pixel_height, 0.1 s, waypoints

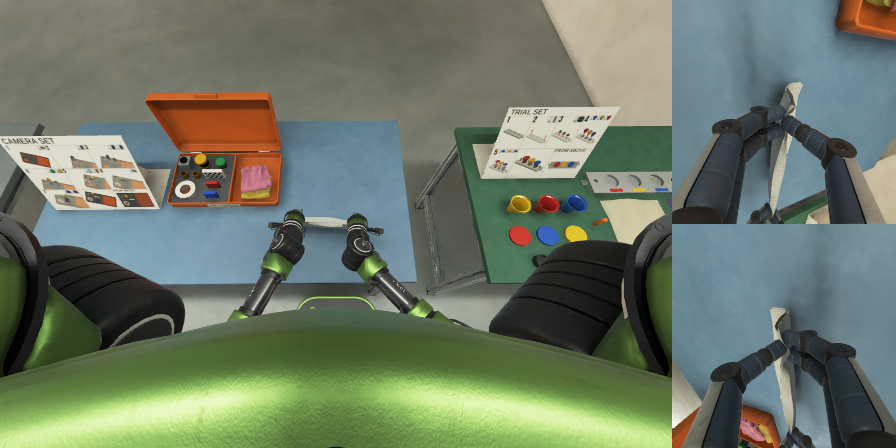R 69 868 326, 2 93 37, -6 37 -93, 0, tips 0 -5 143, 12 7 145, -12 7 145. L -128 868 340, 3 93 37, 2 -37 93, 0, tips 0 6 143, 12 -7 145, -12 -6 145. Base. Head 0 69. Camera 953, 0 93 36, 100 0 0

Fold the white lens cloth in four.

R353232068502500500500t500507497i500495498m500493497 L300229069502500500500t500493496i500506498m500506497 B500501500 E500499
